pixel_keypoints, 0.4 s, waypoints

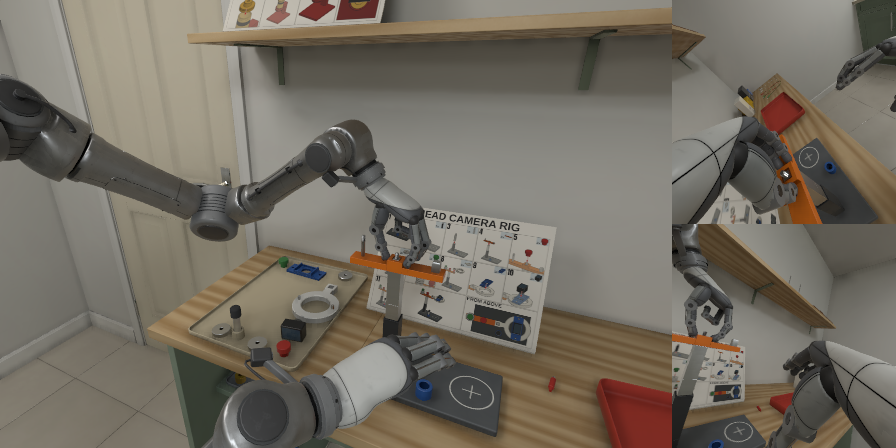R 93 208 538, 49 39 78, 75 -64 -16, 104, tips 9 -10 133, 25 112 135, 6 113 135, -11 113 131. L 115 61 725, 1 92 39, -90 -16 40, 28, tips 15 -30 133, 26 -75 135, 7 -74 135, -11 -44 63. Base. Camera 624, -1 -92 -38

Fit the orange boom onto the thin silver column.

R528703501t500500500i500500500m500500500r500500500 L554441473540530476568536472t499503501i500498500m500498501r500500504 B500500500
